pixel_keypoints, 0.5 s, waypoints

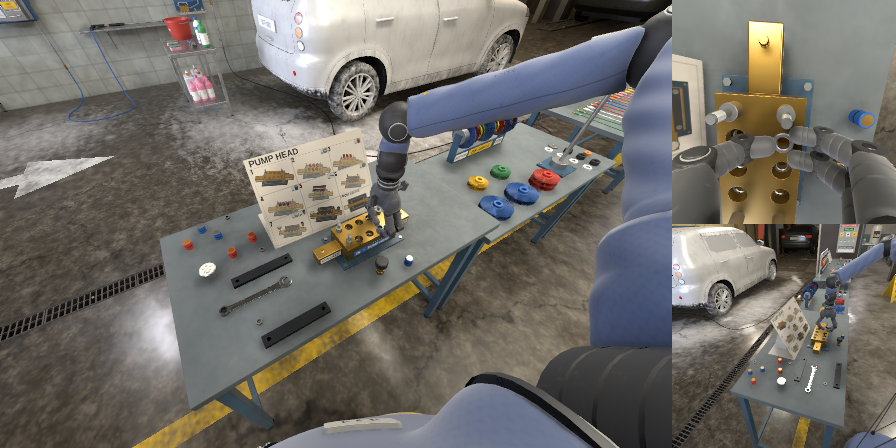R 145 12 854, 0 69 73, 52 62 -59, 13, tips 0 -21 159, 15 15 160, -15 15 160. Base. Head -15 46. Camera 696, 0 -69 -72

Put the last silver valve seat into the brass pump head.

R547463500539498503547510497t500496500i500504500m500504500 B500500500
